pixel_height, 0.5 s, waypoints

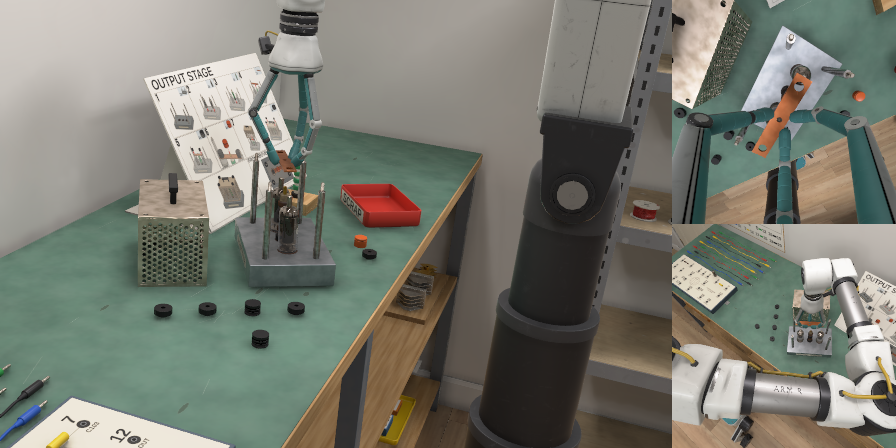R -43 371 1247, 0 100 0, 98 0 21, 20, tips 0 -20 199, 11 8 199, -12 8 198. Base. Camera 560, 3 36 93, 100 -9 0

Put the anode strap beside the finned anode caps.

R277173203500499500482t500510497i492494496m507495497 B500500500
